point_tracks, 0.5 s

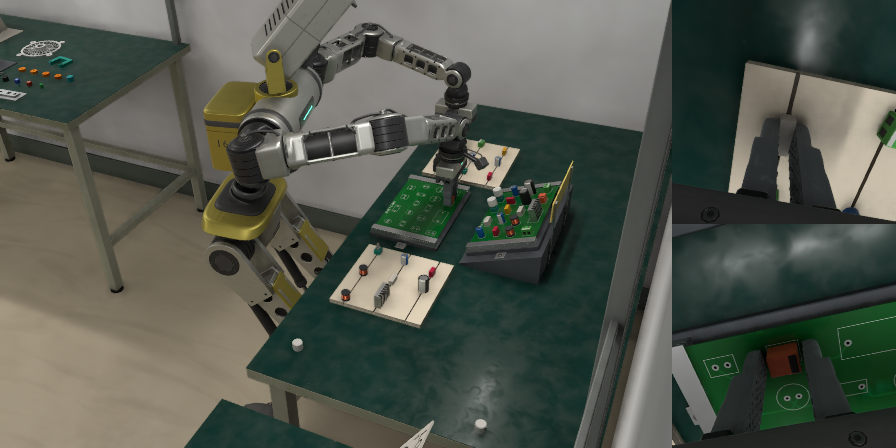R 297 -69 1972, 5 81 58, -44 54 -72, 29. L 350 -246 2238, 5 81 58, 89 23 -40, 10. Base. Camera 1936, -5 -81 -59
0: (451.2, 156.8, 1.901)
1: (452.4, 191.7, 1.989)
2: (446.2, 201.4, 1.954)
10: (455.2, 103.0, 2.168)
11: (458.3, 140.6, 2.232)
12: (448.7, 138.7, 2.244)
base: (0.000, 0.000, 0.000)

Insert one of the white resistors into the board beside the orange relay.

0: (451.2, 146.2, 1.871)
1: (451.9, 182.1, 1.959)
2: (446.7, 192.0, 1.923)
10: (454.1, 91.8, 2.117)
11: (455.8, 130.4, 2.183)
12: (449.0, 129.1, 2.192)
